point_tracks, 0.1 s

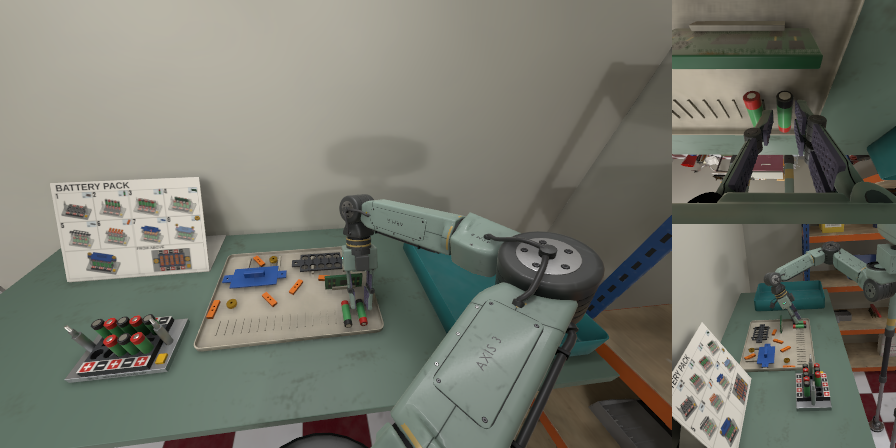R 65 203 610, 5 99 17, 99 -6 8, 27. Base. Camera 561, 0 -81 -58
0: (358.1, 256.0, 0.590)
1: (350.6, 300.1, 0.608)
2: (368.1, 298.6, 0.612)
base: (0.000, 0.000, 0.000)

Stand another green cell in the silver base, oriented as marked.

0: (358.0, 258.7, 0.595)
1: (350.6, 302.4, 0.613)
2: (368.0, 300.9, 0.617)
